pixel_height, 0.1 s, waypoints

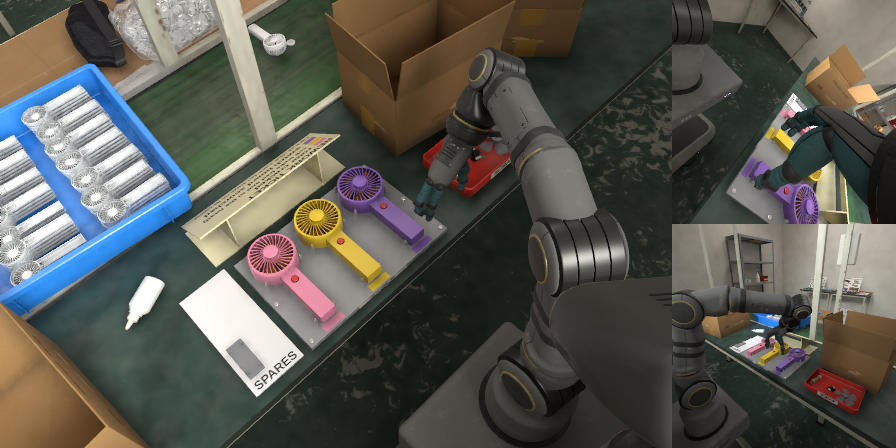R 103 760 551, 0 100 0, -75 0 -66, 70, tips 13 -2 104, 18 80 106, 3 81 105. Base. Camera 922, -8 83 56, 100 10 0

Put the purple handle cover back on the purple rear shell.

done
